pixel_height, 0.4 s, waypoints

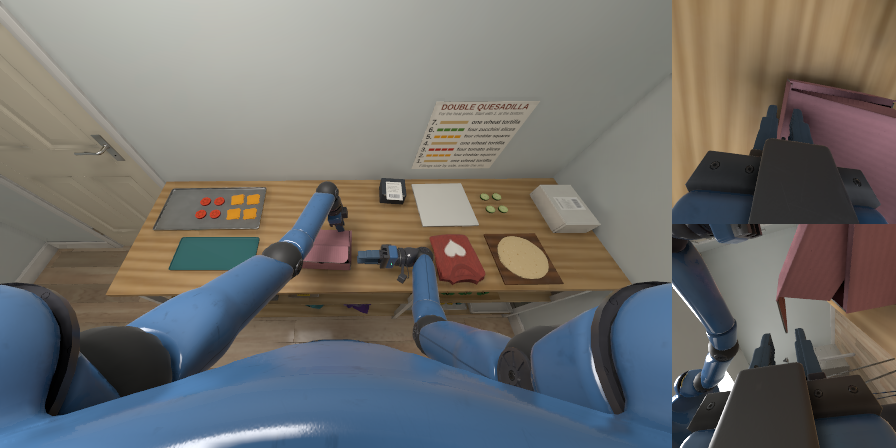R 91 748 340, -100 0 0, 0 100 -2, 30. L 21 808 510, 23 97 -1, -5 0 -100, 19. Base. Head 0 57. Camera 909, 0 84 54, 100 0 0

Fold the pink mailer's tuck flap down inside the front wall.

R358260170546500492470 L340226100500500500501 B500500500
